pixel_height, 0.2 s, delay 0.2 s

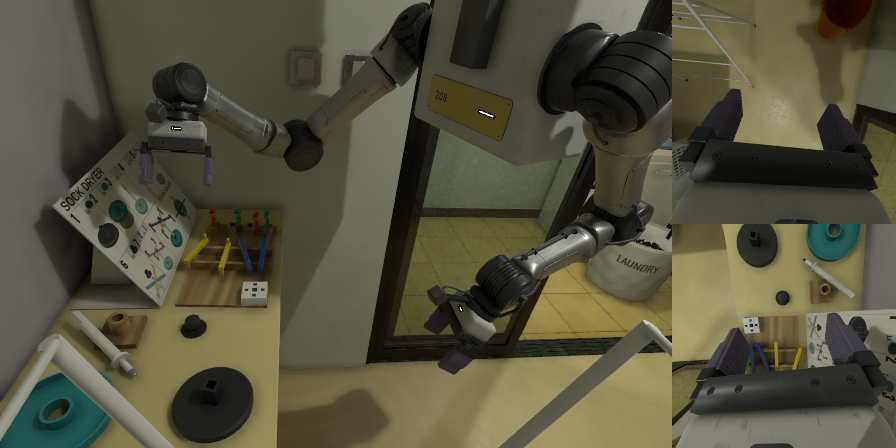R -272 331 657, 4 85 -52, -98 -6 -18, 94. L 250 577 507, -49 87 -11, -3 11 99, 94. Base. Camera 645, 4 53 85, 100 -8 0

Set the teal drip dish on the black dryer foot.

R177177315500500500500 L441344069500500500500 B551480636
